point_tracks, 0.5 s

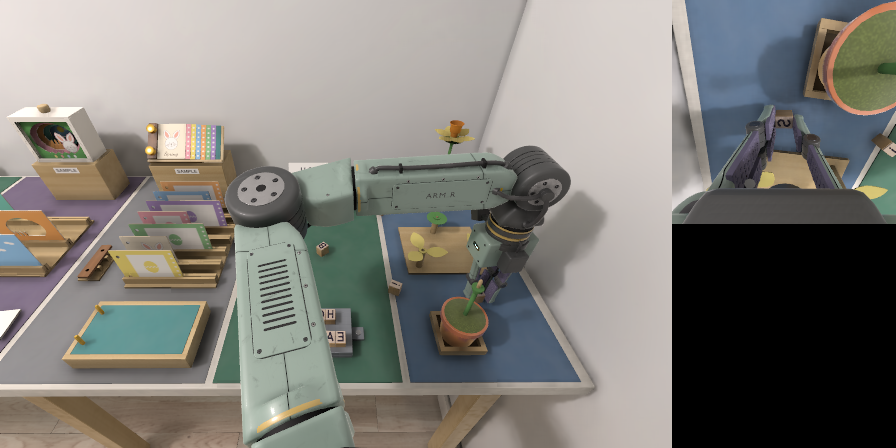R 270 123 592, 0 76 65, -99 10 -10, 22. Base. Camera 513, 0 -75 -66
0: (499.5, 242.4, 0.513)
1: (488.4, 286.7, 0.594)
2: (467.6, 289.3, 0.589)
base: (0.000, 0.000, 0.000)

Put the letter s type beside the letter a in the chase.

0: (504.4, 232.6, 0.499)
1: (490.7, 279.5, 0.579)
2: (472.0, 281.8, 0.575)
